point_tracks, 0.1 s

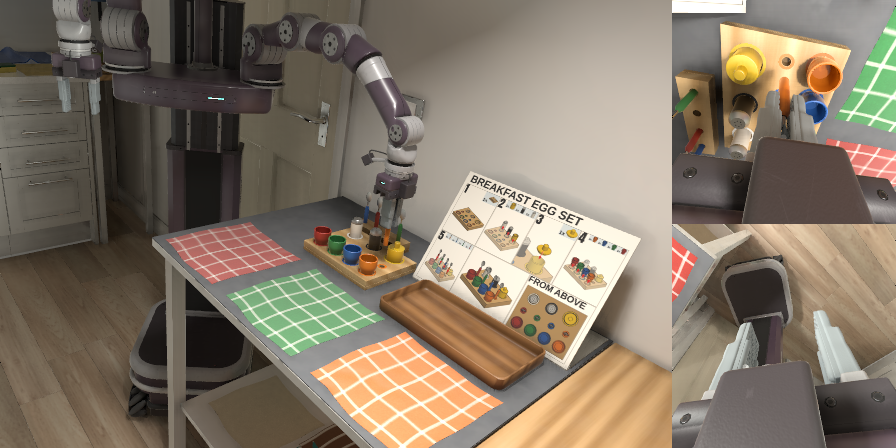R -607 -278 1300, -11 90 42, -99 -7 -10, 55. L 128 -6 1309, -12 89 43, -76 20 -62, 11. Base. Camera 1474, 11 -90 -42
0: (75.3, 54.2, 1.250)
1: (96.3, 107.7, 1.304)
2: (63.5, 104.8, 1.296)
10: (396.9, 173.7, 1.257)
11: (383.8, 221.7, 1.299)
12: (392.7, 219.2, 1.318)
base: (0.000, 0.000, 0.000)

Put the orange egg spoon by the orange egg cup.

0: (75.3, 54.3, 1.250)
1: (96.4, 107.7, 1.304)
2: (63.6, 104.8, 1.296)
10: (394.7, 186.7, 1.268)
11: (383.5, 233.6, 1.312)
12: (389.4, 231.9, 1.325)
